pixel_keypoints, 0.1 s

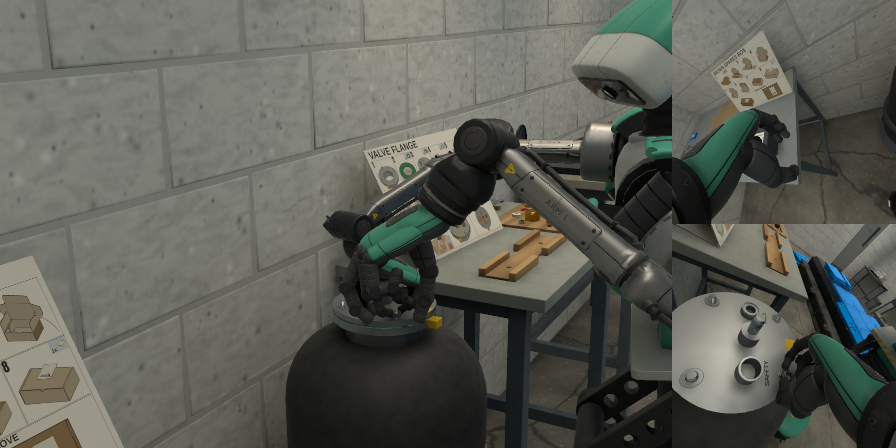R 110 170 1456, 0 95 31, 88 -15 45, 5, tips 13 33 107, 19 61 110, 7 45 63, -11 43 56, -22 41 51. L 67 101 920, 4 96 26, 98 1 -18, 44, tips 15 -17 125, 24 -76 125, 6 -77 125, -10 -40 66, -22 -39 60. Base. Camera 567, -3 -97 -26

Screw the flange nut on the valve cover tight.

R561546500555639500564636499t499500500i500501500m500500500r500500500l501499500 L554479500582629500531626499t500500500r500500500l500500499
